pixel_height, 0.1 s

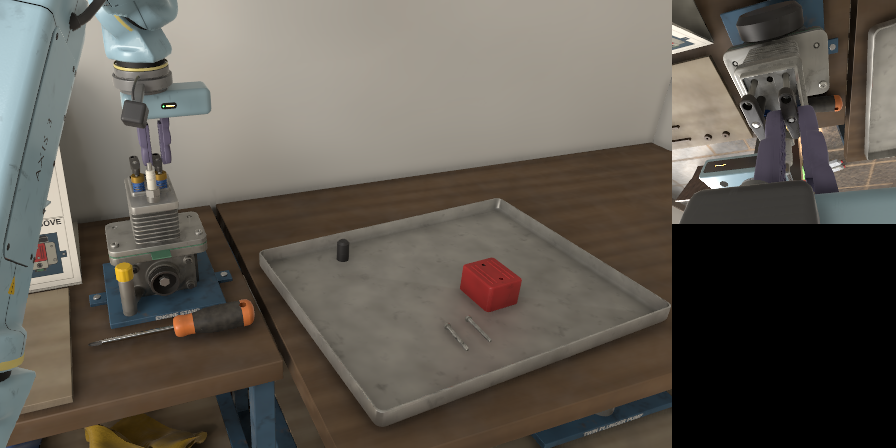R -228 312 745, 0 100 0, 93 0 37, 11. Base. Camera 507, 1 48 88, 100 -3 0

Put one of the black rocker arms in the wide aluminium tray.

R151152198500500500497
